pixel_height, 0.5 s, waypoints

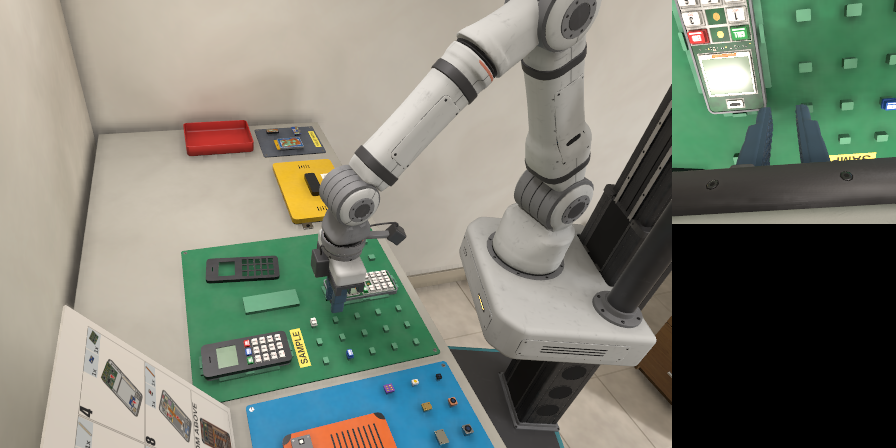R 56 612 557, 0 100 1, 29 1 -96, 20. Camera 645, 6 62 78, 100 -9 0

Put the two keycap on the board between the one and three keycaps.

R312315026500500500500
